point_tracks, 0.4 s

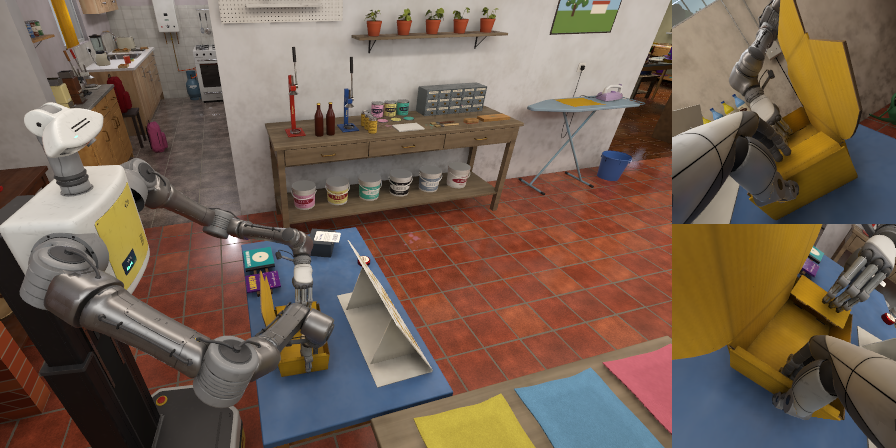R -89 452 1177, -2 96 27, -20 -27 94, 6, tips 17 39 134, 25 62 135, 6 61 133, -11 64 130. L -131 294 1329, -3 98 20, -21 -20 96, 37, tips 14 -23 135, 25 -77 136, 7 -76 135, -11 -78 132. Base. Camera 1821, 0 -84 -54
0: (306.9, 331.8, 1.145)
1: (307.5, 367.7, 1.165)
2: (306.4, 362.6, 1.189)
3: (0.017, 0.039, 0.134)
4: (0.025, 0.062, 0.135)
5: (0.006, 0.061, 0.133)
6: (-0.011, 0.064, 0.130)
10: (298.9, 273.1, 1.306)
11: (297.7, 301.8, 1.357)
12: (299.5, 308.3, 1.302)
13: (0.014, -0.023, 0.135)
14: (0.025, -0.077, 0.136)
15: (0.007, -0.076, 0.135)
16: (-0.011, -0.078, 0.132)
base: (0.000, 0.000, 0.000)

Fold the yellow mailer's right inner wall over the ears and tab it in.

0: (306.9, 332.2, 1.146)
1: (307.3, 367.5, 1.168)
2: (306.5, 363.6, 1.187)
3: (0.011, 0.052, 0.129)
4: (0.024, 0.058, 0.134)
5: (0.006, 0.058, 0.132)
6: (-0.011, 0.065, 0.130)
10: (297.2, 269.7, 1.324)
11: (297.4, 299.5, 1.366)
12: (298.9, 304.5, 1.313)
13: (0.015, -0.027, 0.134)
14: (0.025, -0.077, 0.135)
15: (0.007, -0.077, 0.136)
